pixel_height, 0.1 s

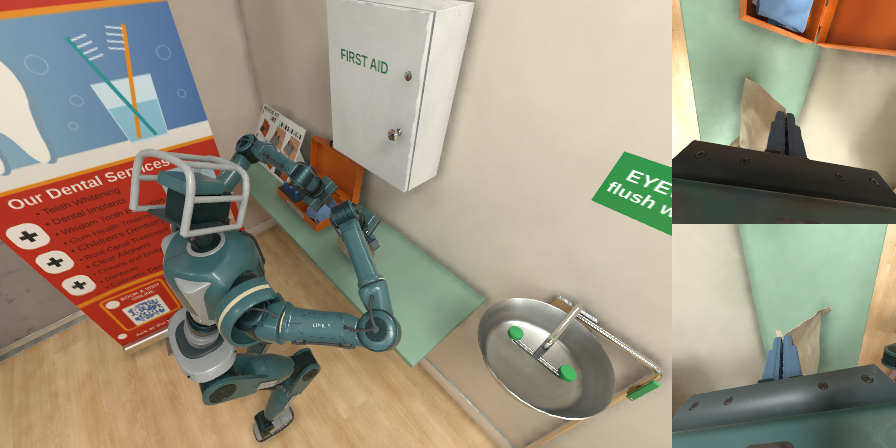R 90 714 666, 42 86 30, -60 51 -61, 2. L -34 711 842, 43 85 31, 69 -53 50, 2. Base. Camera 935, -3 69 73, 100 4 0

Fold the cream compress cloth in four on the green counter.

R375243202502500497498 L337207206502500498498 B500500500
